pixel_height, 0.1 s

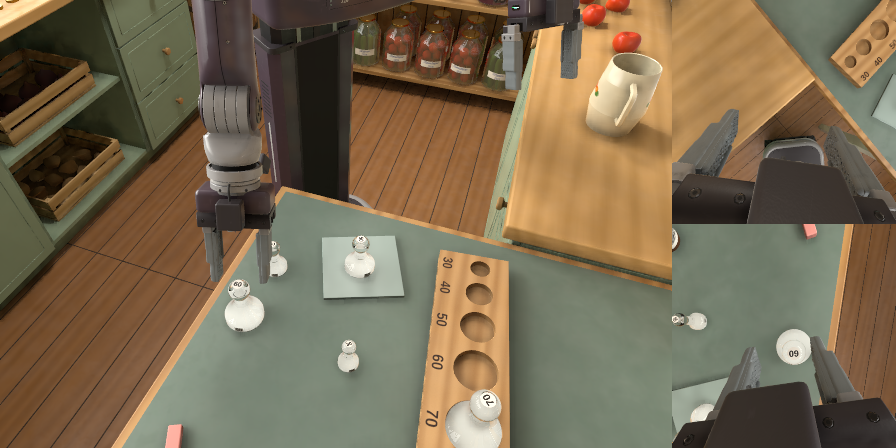R -131 542 423, -2 91 -42, -100 0 5, 55. L 330 410 714, 14 91 -39, -94 0 -33, 94. Camera 657, 0 73 69, 100 0 0

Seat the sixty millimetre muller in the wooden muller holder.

R235268109500502500500 L541075247
